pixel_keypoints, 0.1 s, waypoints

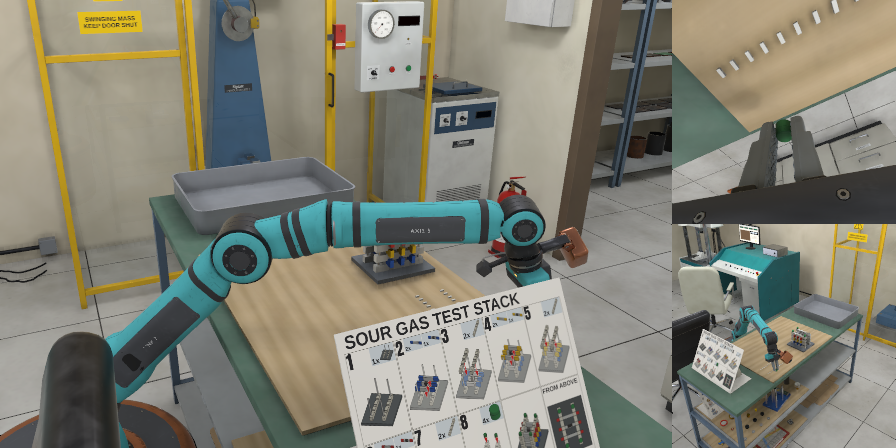R 415 189 1311, 25 87 42, -16 -39 91, 14. Base. Camera 758, 1 -92 -39

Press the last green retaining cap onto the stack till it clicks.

R653507557663580561660575550 B500501500
